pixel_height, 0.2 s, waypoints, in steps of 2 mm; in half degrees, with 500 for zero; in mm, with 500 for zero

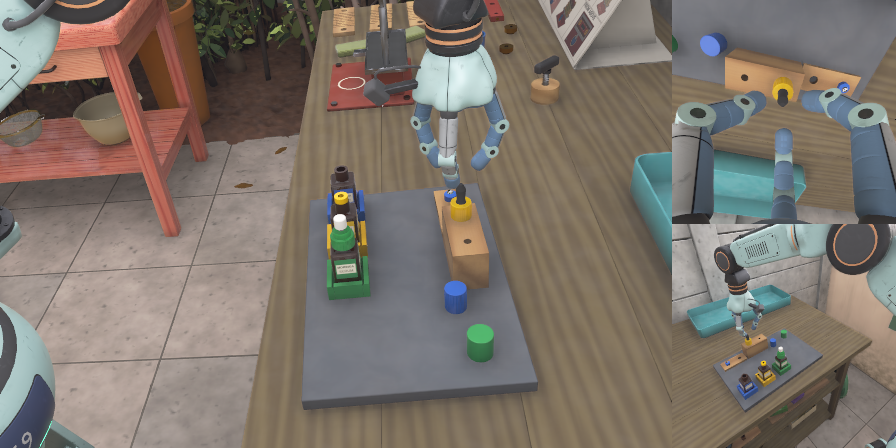R 90 451 689, 0 100 0, 29 0 96, 37, tips 0 -27 147, 23 13 147, -23 13 147. Camera 1423, -7 60 79, 99 12 0

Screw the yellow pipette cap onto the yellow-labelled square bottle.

R459164484500494500499t500500500i500500500m500501500
